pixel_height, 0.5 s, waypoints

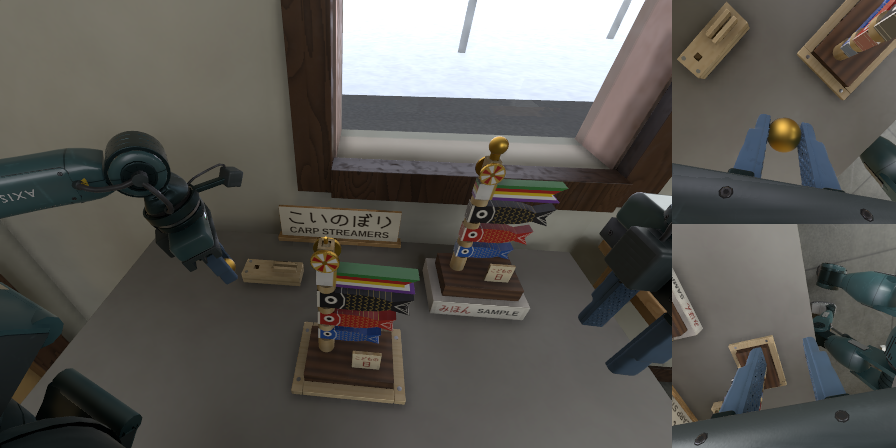R 249 259 156, -6 100 -1, -9 -1 -100, 37. L -178 375 348, 24 96 12, 43 0 -90, 27. Base. Camera 595, 0 63 78, 100 0 0

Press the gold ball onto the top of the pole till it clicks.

R610336336500500500500 L279232314499501499473
